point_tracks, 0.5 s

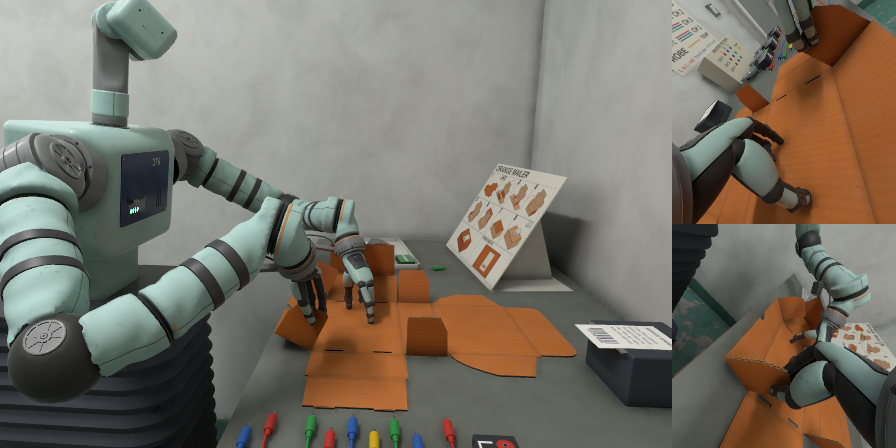R -37 155 748, 17 97 20, 25 -23 94, 0, tips 14 34 103, 17 44 104, 3 47 105. L 45 174 899, 0 98 21, -51 -18 84, 45, tips 10 -1 104, 12 -81 104, 5 -36 62. Base. Camera 368, 0 -98 -20
0: (299.0, 247.3, 0.724)
1: (310.8, 319.0, 0.738)
2: (314.4, 313.8, 0.757)
3: (0.014, 0.034, 0.103)
4: (0.017, 0.044, 0.104)
5: (0.003, 0.047, 0.105)
10: (358.0, 252.5, 0.874)
11: (349.0, 305.1, 0.926)
12: (366.8, 316.3, 0.871)
13: (0.010, -0.001, 0.104)
14: (0.012, -0.081, 0.104)
15: (0.005, -0.036, 0.062)
base: (0.000, 0.000, 0.000)

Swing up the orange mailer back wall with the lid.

0: (323.0, 258.4, 0.730)
1: (334.5, 329.4, 0.744)
2: (337.5, 324.0, 0.763)
3: (0.015, 0.048, 0.097)
4: (0.017, 0.036, 0.100)
5: (0.004, 0.042, 0.102)
10: (358.2, 257.6, 0.878)
11: (351.2, 311.1, 0.924)
12: (364.8, 319.8, 0.882)
13: (0.012, -0.006, 0.105)
14: (0.013, -0.075, 0.105)
15: (0.005, -0.037, 0.062)
